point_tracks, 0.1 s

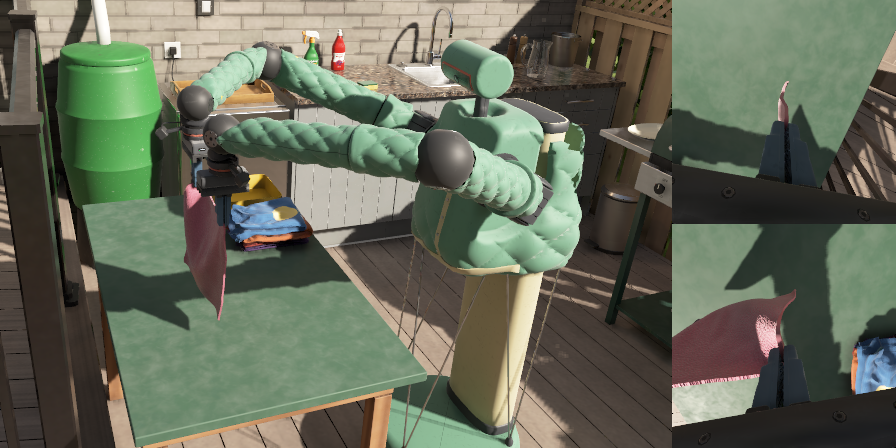R -360 -111 1807, -6 90 43, -42 -42 81, 3. L -262 -10 1617, -7 90 44, -91 13 -40, 2. Base. Camera 1856, 7 -90 -44
0: (195.0, 136.1, 1.755)
1: (197.2, 181.8, 1.798)
2: (195.0, 178.6, 1.816)
10: (222.0, 170.5, 1.565)
11: (217.3, 219.2, 1.613)
12: (226.7, 218.0, 1.622)
base: (0.000, 0.000, 0.000)

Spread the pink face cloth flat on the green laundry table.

0: (195.0, 136.2, 1.755)
1: (197.2, 181.8, 1.798)
2: (195.0, 178.7, 1.816)
10: (222.0, 170.6, 1.564)
11: (217.8, 219.1, 1.613)
12: (226.2, 218.1, 1.621)
